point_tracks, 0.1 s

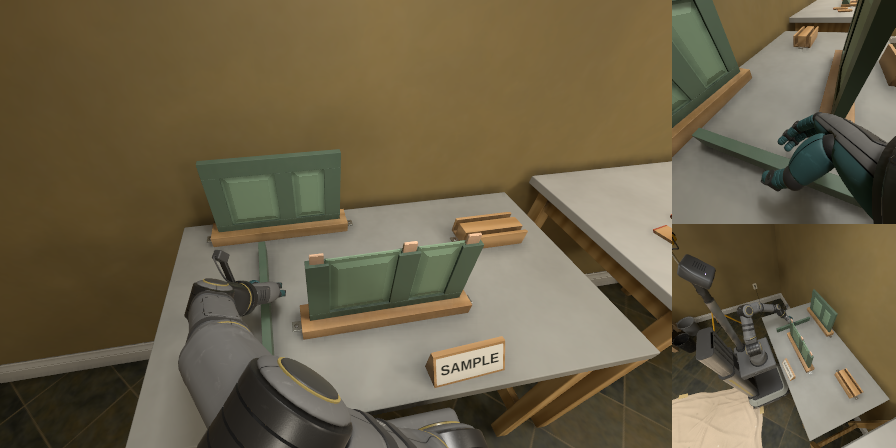R -171 145 705, -37 11 92, 93 10 36, 40, tips 12 13 105, 18 65 105, 3 66 105. Base. Camera 661, 1 -74 -67
0: (269.3, 291.2, 0.594)
1: (246.6, 286.1, 0.694)
2: (273.3, 286.8, 0.716)
3: (0.012, 0.013, 0.105)
4: (0.018, 0.065, 0.105)
5: (0.003, 0.066, 0.105)
base: (0.000, 0.000, 0.000)

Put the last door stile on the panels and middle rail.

0: (272.5, 298.5, 0.612)
1: (251.2, 292.5, 0.713)
2: (274.7, 293.0, 0.733)
3: (0.012, 0.017, 0.105)
4: (0.018, 0.063, 0.105)
5: (0.003, 0.065, 0.105)
